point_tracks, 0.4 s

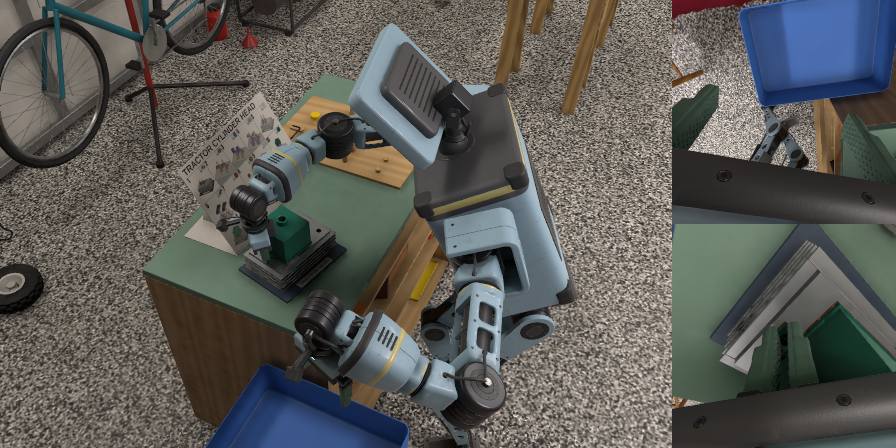R -190 80 1774, 11 64 76, -25 -72 64, 9. L -21 310 1312, 4 71 70, -66 -51 55, 110. Base. Camera 1399, -4 -71 -70
0: (254.9, 224.5, 1.683)
1: (264.9, 257.1, 1.765)
2: (262.9, 249.0, 1.783)
10: (320.9, 344.6, 1.227)
11: (303.2, 359.4, 1.347)
12: (346.2, 401.6, 1.276)
base: (0.000, 0.000, 0.000)

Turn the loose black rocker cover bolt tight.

0: (255.0, 224.7, 1.682)
1: (265.5, 259.5, 1.760)
2: (262.6, 247.1, 1.788)
10: (321.0, 344.7, 1.227)
11: (303.3, 359.6, 1.347)
12: (346.3, 401.7, 1.276)
